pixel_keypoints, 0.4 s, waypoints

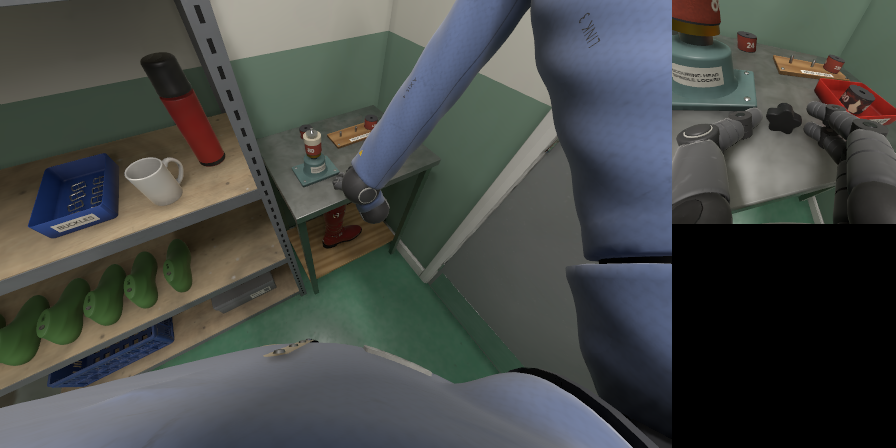R 60 -182 797, -15 -55 82, 95 -30 -3, 57, tips 0 -40 176, 15 39 178, -15 39 178. Base. Camera 1395, 0 -58 -82

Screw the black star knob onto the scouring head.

R524443500507427499525418500t500505500i500495500m500495500 B500500500
